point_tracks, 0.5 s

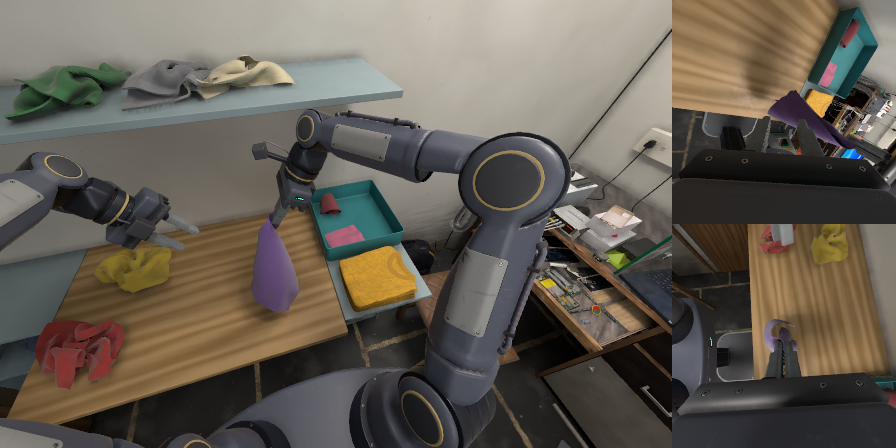R -138 -15 571, -49 70 53, -28 -70 66, 2. L -339 30 551, 47 43 77, 68 -73 0, 38. Base. Camera 1571, 0 -68 -73
0: (296.6, 175.6, 0.507)
1: (276.3, 219.9, 0.564)
2: (275.2, 213.5, 0.578)
10: (124.0, 211.4, 0.459)
11: (193.2, 227.1, 0.551)
12: (175.6, 245.9, 0.551)
base: (0.000, 0.000, 0.000)

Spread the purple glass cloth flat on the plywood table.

0: (278.3, 164.1, 0.478)
1: (271.6, 214.1, 0.545)
2: (270.7, 208.4, 0.558)
10: (105.7, 226.7, 0.467)
11: (179.5, 233.5, 0.555)
12: (166.9, 256.9, 0.550)
